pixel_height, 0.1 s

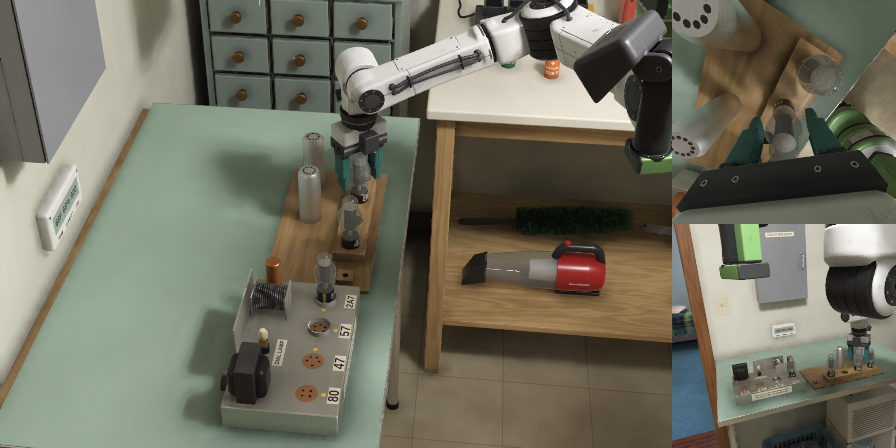R 29 1190 1680, 0 100 -1, 86 0 52, 59. Base. Camera 1270, -1 61 79, 100 1 0

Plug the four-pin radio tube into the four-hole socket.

R358175081500501500460 B500500500
